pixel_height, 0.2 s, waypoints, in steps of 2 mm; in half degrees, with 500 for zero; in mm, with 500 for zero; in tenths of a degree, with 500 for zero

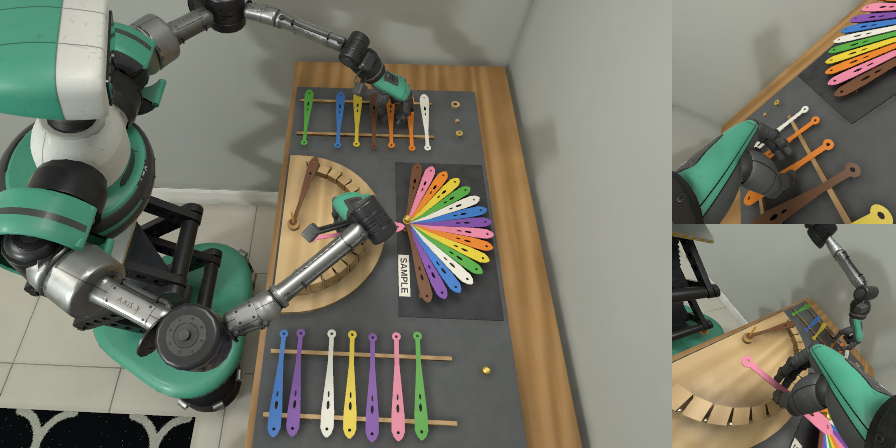R 13 854 508, -1 100 -1, -27 1 96, 7, tips 15 35 125, 24 57 126, 6 57 126, -10 41 60, -22 40 55. L 141 920 891, 0 100 0, -100 0 7, 21, tips 15 -29 124, 24 -65 126, 6 -64 126, -10 -40 66, -21 -39 59. Base. Camera 1768, -1 85 53, 100 1 0

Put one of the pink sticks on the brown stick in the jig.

R329214457501466501493t500507498i500497498m500497498r500500501l500500500 L391117424500500500501t500501500i500501500m500500500r500500500l500500500 B500500500
